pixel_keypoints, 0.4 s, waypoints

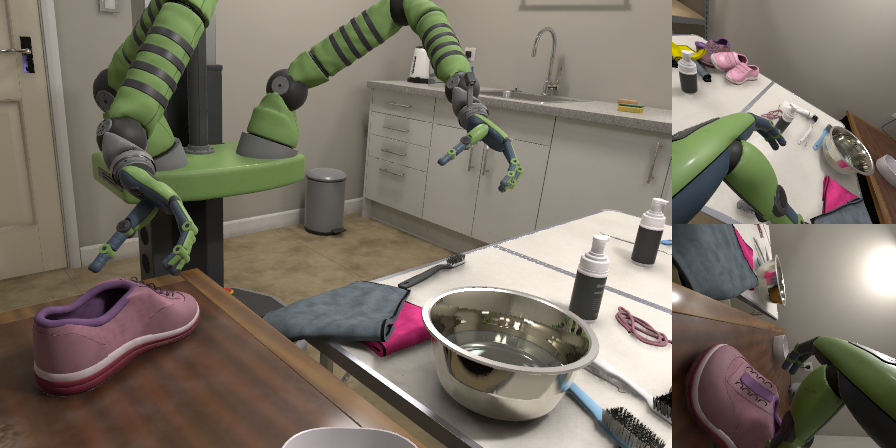R -280 55 748, -15 84 -52, 95 -3 -32, 112, tips 15 -22 143, 23 105 144, 6 104 143. L 274 -104 1074, -48 74 -47, -88 -39 28, 112, tips 15 22 143, 23 -104 144, 6 -105 143. Camera 1142, 6 -94 -32

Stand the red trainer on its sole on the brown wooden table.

R333372519269471521348466520t500500500i500500500m500500500 L655361500606404499666438501t500501500i500500500m500500500
